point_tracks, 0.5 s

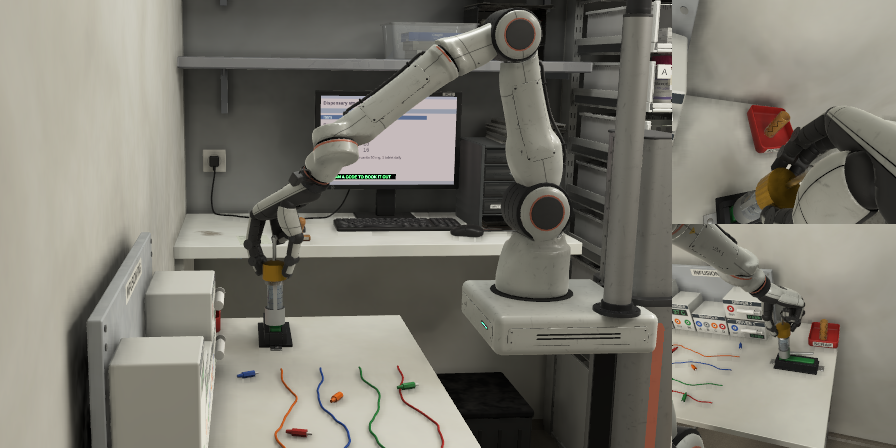R -125 89 1793, 0 98 18, -83 -10 54, 40, tips 23 38 176, 35 99 178, 9 98 177, -14 61 79, -31 59 72. Camera 1460, 1 -98 -18
0: (274.4, 208.8, 1.772)
1: (286.6, 267.6, 1.777)
2: (263.7, 263.9, 1.809)
3: (0.023, 0.038, 0.176)
4: (0.035, 0.099, 0.178)
5: (0.009, 0.098, 0.177)
6: (-0.014, 0.061, 0.079)
7: (-0.031, 0.059, 0.072)

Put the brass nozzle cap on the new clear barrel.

0: (273.5, 209.8, 1.771)
1: (273.5, 269.3, 1.771)
2: (274.3, 264.0, 1.816)
3: (0.024, 0.055, 0.172)
4: (0.032, 0.091, 0.176)
5: (0.009, 0.090, 0.175)
6: (-0.015, 0.060, 0.079)
7: (-0.031, 0.060, 0.072)
